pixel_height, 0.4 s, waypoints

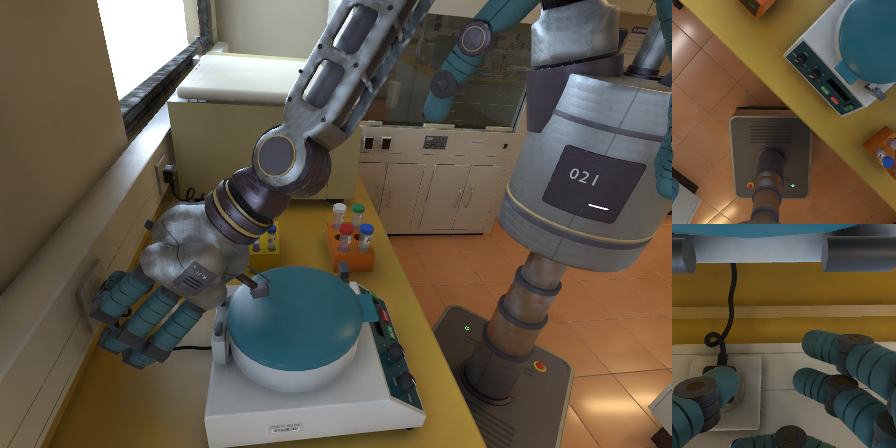R -274 432 378, -69 72 -12, 16 -1 -99, 49, tips 0 -57 231, 37 28 234, 0 21 234, -37 -29 185. L 230 101 384, 0 100 0, -81 0 59, 202, tips 0 120 232, 37 -117 234, 0 -117 234, -37 -117 234. Camera 596, 5 53 84, 100 -9 0

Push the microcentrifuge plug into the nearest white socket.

R104319165500498501499t500500501i500500500m500500500r500500500 L543126495500500500500
